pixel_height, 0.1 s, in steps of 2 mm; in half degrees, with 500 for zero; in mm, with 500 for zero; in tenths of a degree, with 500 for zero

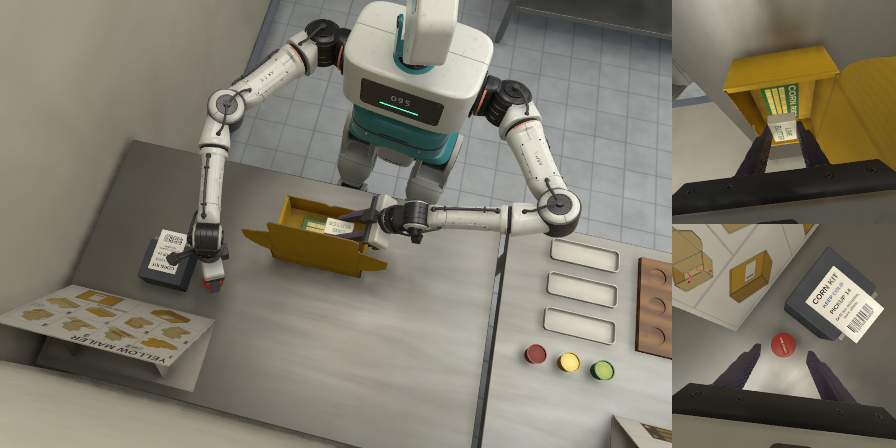R -327 1359 376, -17 98 -5, -28 0 96, 85. L 23 1307 483, -65 75 16, -24 0 -97, 44. Base. Camera 2272, 0 93 35, 100 0 0

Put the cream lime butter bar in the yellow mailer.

R211272456 L341228479500500500490 B500500500
